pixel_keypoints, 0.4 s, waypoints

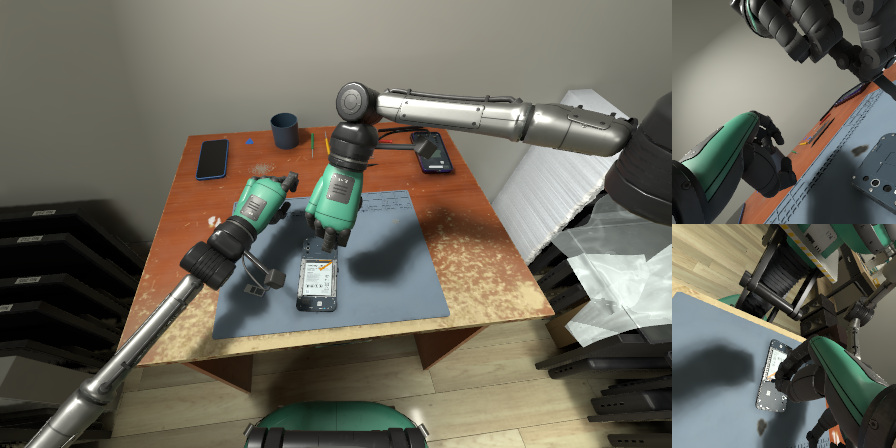R 6 25 499, -8 52 85, -28 81 -52, 0, tips 13 38 124, 21 48 122, 4 54 123, -9 33 67, -19 34 62. L -94 -59 587, 26 -20 94, -38 88 29, 10, tips 17 -29 107, 18 -65 108, 6 -43 74, -10 -40 66, -21 -40 60. Base. Head 0 44. Camera 1257, 0 -60 -80

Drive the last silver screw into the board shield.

R510459500505510503500528498t498508497i500499500m501495497r500500500l501500500 L426468500453465498457449501t500500500i500501500m500500500r500500499l500500500 B500500500 E500500
